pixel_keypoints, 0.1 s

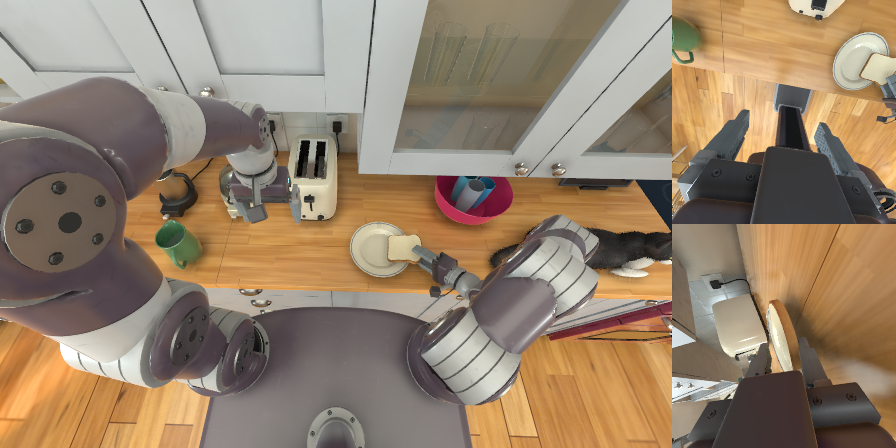R 268 100 891, -60 -41 69, 26 72 65, 40. L -133 -20 571, 0 52 85, 100 2 -1, 94. Camera 1778, 0 -52 -85

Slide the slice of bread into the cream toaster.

R613573500580540512581548489 L422427500463485500409483500
